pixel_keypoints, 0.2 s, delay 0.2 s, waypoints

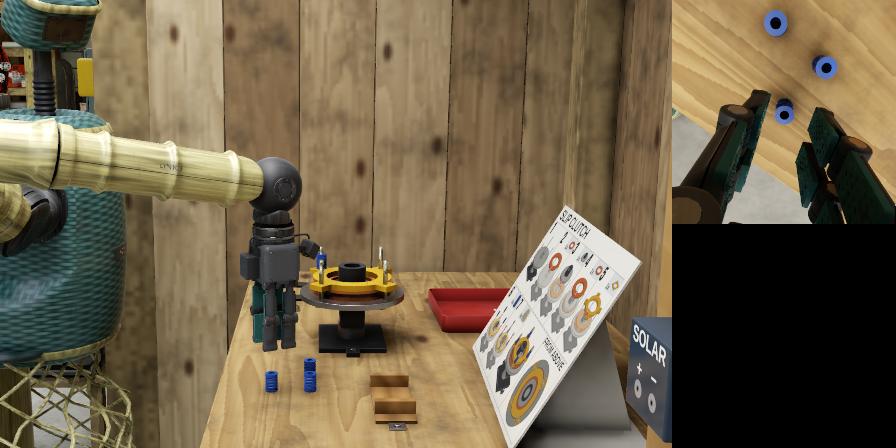R -96 170 1340, -1 98 19, 41 18 -89, 33. Base. Camera 512, 1 -98 -19

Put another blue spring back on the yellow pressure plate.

R436578502431682501443698501 B500500500
